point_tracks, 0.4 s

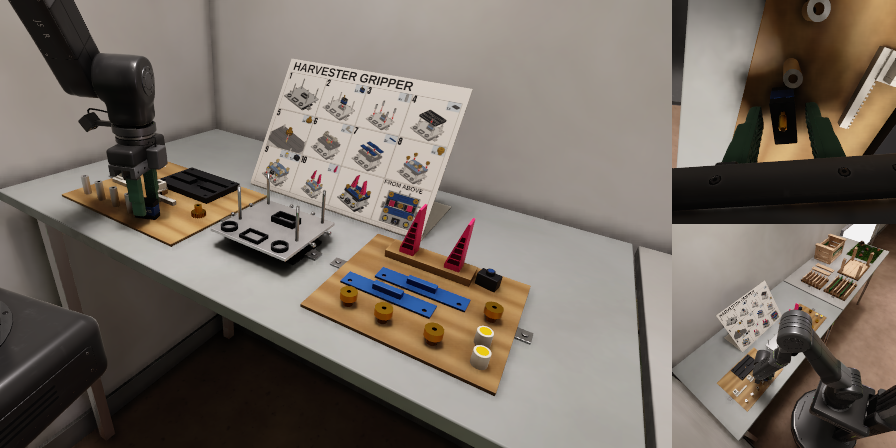R -354 -38 798, -7 88 47, 13 -46 88, 38. Base. Camera 399, 7 -88 -47
0: (135.4, 140.2, 0.742)
1: (136.9, 209.3, 0.773)
2: (153.0, 196.3, 0.824)
base: (0.000, 0.000, 0.000)

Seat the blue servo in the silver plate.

0: (135.4, 140.1, 0.742)
1: (142.4, 204.8, 0.789)
2: (148.0, 200.3, 0.807)
